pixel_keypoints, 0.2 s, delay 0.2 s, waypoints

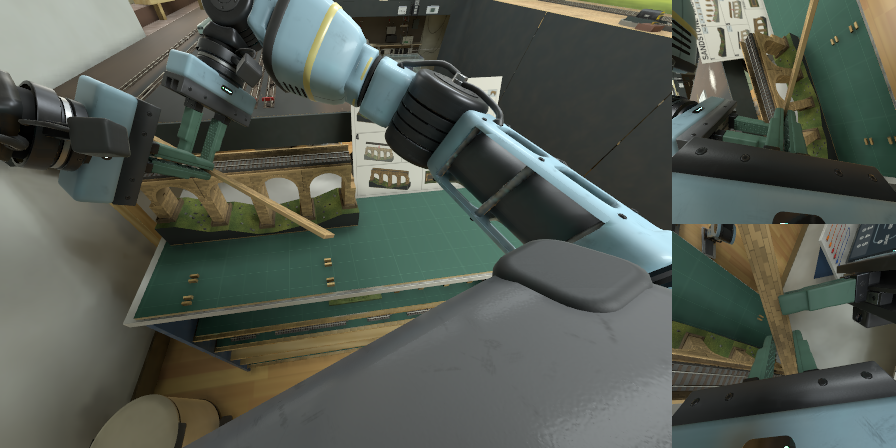R -219 -108 351, -40 90 17, -41 0 -91, 25. L -192 -79 319, 41 1 91, -40 90 17, 4. Base. Head -26 50. Camera 474, 0 -64 -77

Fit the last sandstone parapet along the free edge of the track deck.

R382279497377404519339388475 L241369497362426497366406500 B500500500 E501500
